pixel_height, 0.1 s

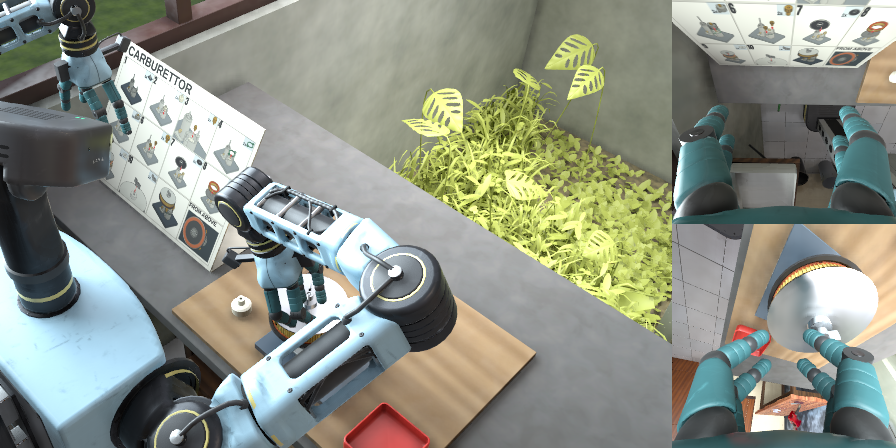R -10 878 732, 38 92 -10, 26 -1 97, 34, tips 19 -23 131, 19 28 132, -19 23 131, -19 -23 131. L -393 779 1077, 0 100 0, 73 0 -69, 112, tips 19 66 131, 19 -66 131, -19 -66 131, -19 66 131. Base. Camera 1054, 3 69 72, 100 -4 0

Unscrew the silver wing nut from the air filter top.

R323306176499500500495t500500500i500494499m500500500r500500500 L095115274500500500500 B500500500
